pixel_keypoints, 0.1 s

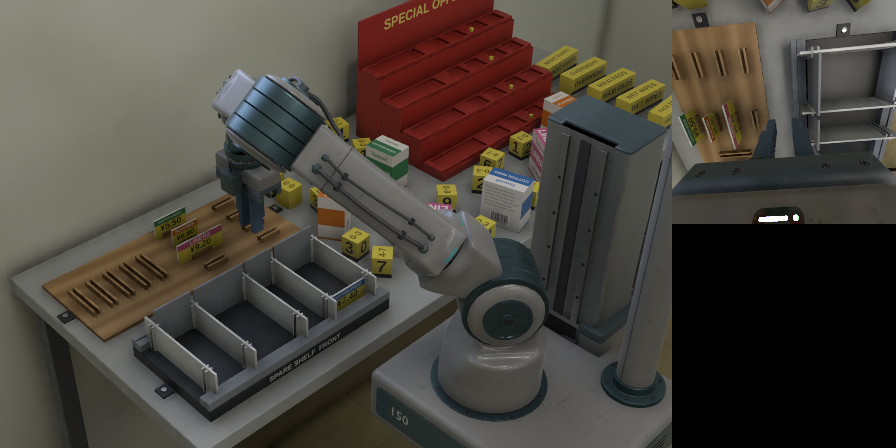R -141 -5 1722, 1 81 59, 69 42 -59, 20. Base. Camera 1115, 0 -81 -58

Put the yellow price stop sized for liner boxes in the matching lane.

R383397519380479518395494518 B500500500
